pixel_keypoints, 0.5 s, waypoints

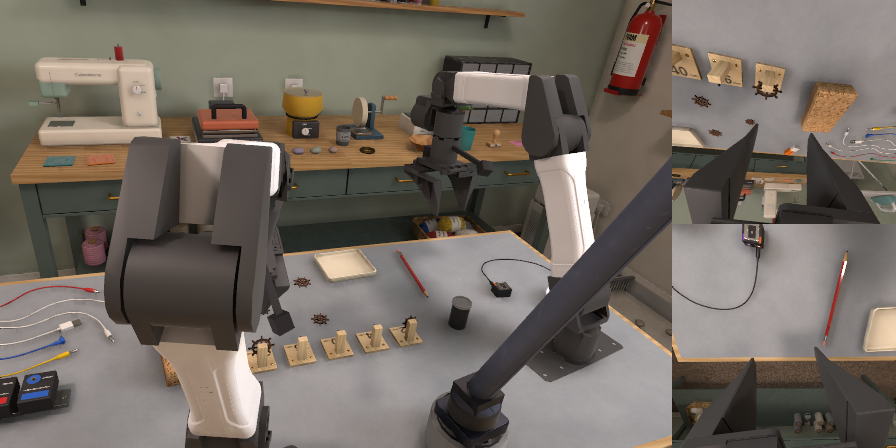R 241 -35 1030, -7 91 40, -85 15 -50, 75. L -137 124 706, -29 63 72, -92 2 -39, 64. Camera 541, 8 -88 -46

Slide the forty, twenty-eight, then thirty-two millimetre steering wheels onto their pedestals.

L438589475394648493451639489
